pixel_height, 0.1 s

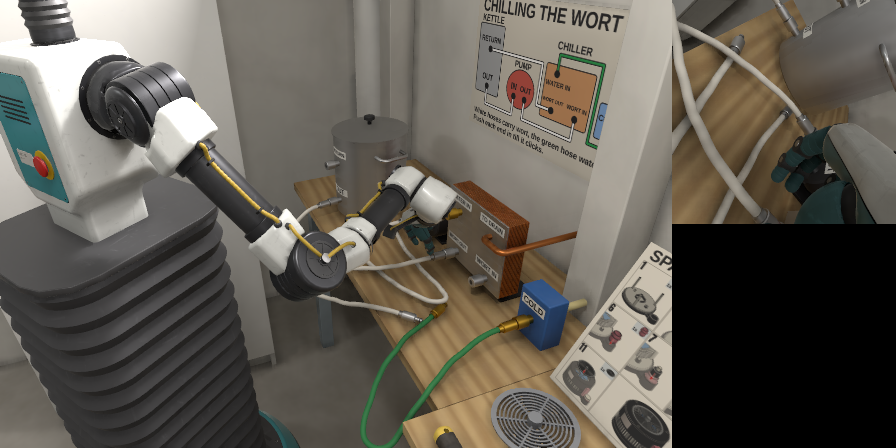R 173 627 948, 30 94 17, -38 -5 92, 35, tips 15 22 125, 24 72 125, 6 72 125, -10 40 66, -21 39 59. Base. Camera 726, -3 51 86, 100 5 0

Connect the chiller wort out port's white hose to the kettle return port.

R423238115500510500499t500500500i500500500m500501500r500500500l500500501 B500500500
